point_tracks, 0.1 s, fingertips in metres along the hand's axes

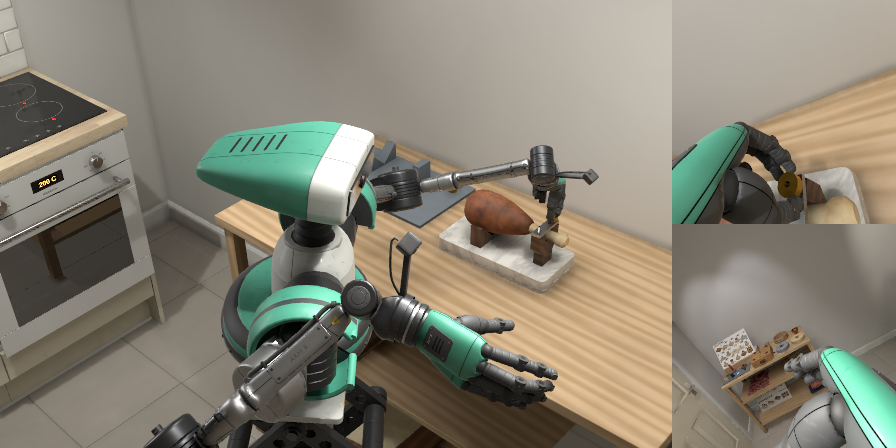R 246 164 1144, 92 14 36, 26 46 -85, 96, tips 15 -12 123, 21 106 124, 4 106 125, -13 107 122, -28 104 102. L 508 -22 2068, 7 82 56, -38 54 -75, 23, tips 15 -28 124, 24 -65 126, 6 -66 125, -10 -40 66, -22 -39 60. Base. Camera 1325, -6 -83 -56
0: (443.3, 340.7, 1.101)
1: (505.6, 324.5, 1.193)
2: (545.3, 376.7, 1.095)
3 thumb: (0.015, -0.012, 0.123)
4 index: (0.021, 0.106, 0.124)
5 middle: (0.004, 0.106, 0.125)
6 ring: (-0.013, 0.107, 0.122)
7 little: (-0.028, 0.104, 0.102)
10: (555.4, 169.6, 2.001)
11: (549.9, 218.4, 2.052)
12: (553.5, 208.7, 2.084)
13 thumb: (0.015, -0.028, 0.124)
14 index: (0.024, -0.065, 0.126)
15 middle: (0.006, -0.066, 0.125)
16 ring: (-0.010, -0.040, 0.066)
17 little: (-0.022, -0.039, 0.060)
base: (0.000, 0.000, 0.000)

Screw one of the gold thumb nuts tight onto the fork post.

0: (443.1, 340.6, 1.101)
1: (505.5, 324.4, 1.193)
2: (545.1, 376.6, 1.095)
10: (555.2, 169.8, 2.000)
11: (549.8, 217.5, 2.056)
12: (553.0, 209.9, 2.081)
13 thumb: (0.016, -0.038, 0.121)
14 index: (0.023, -0.060, 0.124)
15 middle: (0.006, -0.061, 0.123)
16 ring: (-0.010, -0.040, 0.065)
17 little: (-0.021, -0.039, 0.060)
